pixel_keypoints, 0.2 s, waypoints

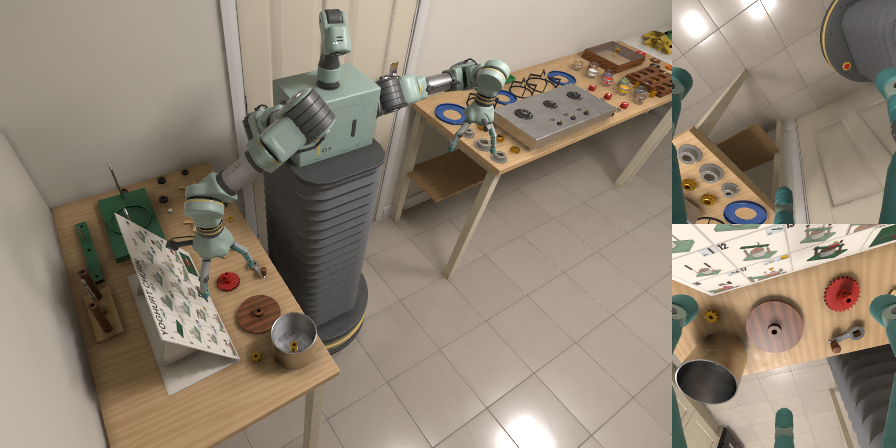R -296 112 1067, -8 67 74, 24 -70 67, 140, tips 0 -78 147, 68 39 147, -68 39 147. L 450 -279 1429, -7 68 73, -85 34 -40, 142, tips 0 82 147, 71 -41 147, -71 -41 147. Base. Camera 1113, 7 -68 -73

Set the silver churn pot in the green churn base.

R399544494400628496407553493t500500500i500499500m500499500 L642330499614385500648367500 B500500500
